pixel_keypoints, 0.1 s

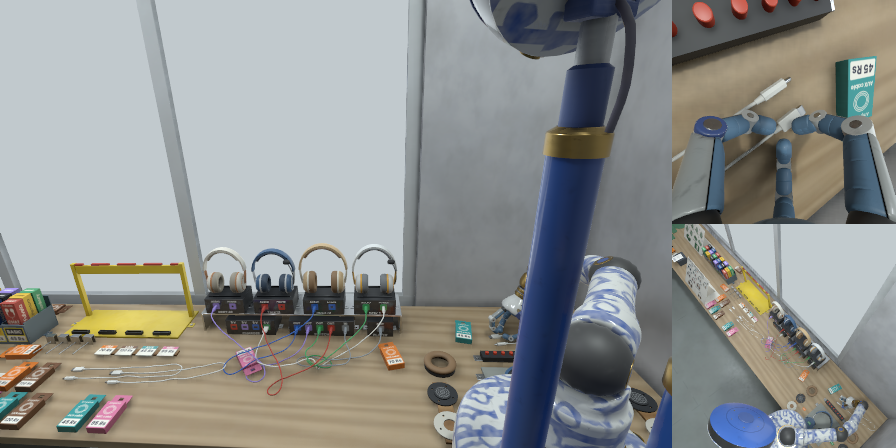R 554 374 1196, -41 88 24, -55 -45 70, 21, tips 0 -18 133, 16 9 133, -16 9 133. Base. Camera 784, -4 -94 -33

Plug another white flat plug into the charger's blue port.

R679624503666676500654660506t500500499i500500500m500500500 B500500500
